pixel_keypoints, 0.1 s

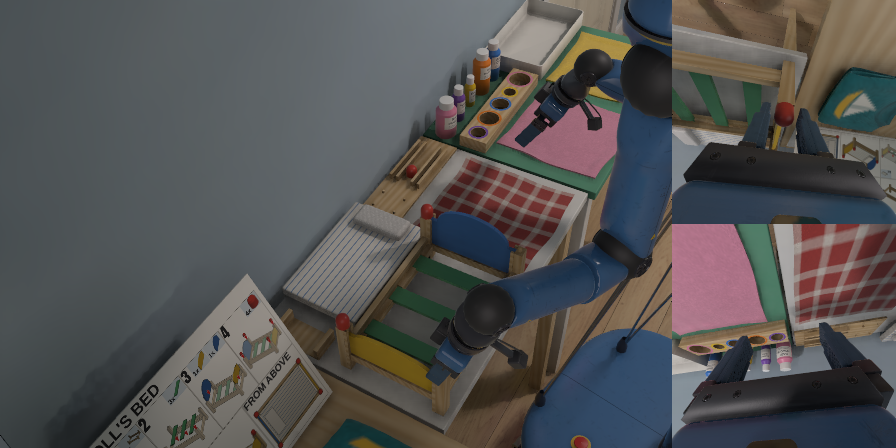R 440 -219 1794, -34 43 84, -54 64 -55, 94. L 181 243 1368, -20 53 83, -55 64 -54, 38. Base. Camera 1312, -9 -69 -72

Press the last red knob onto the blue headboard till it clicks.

R725309500 L628668500 B500500500
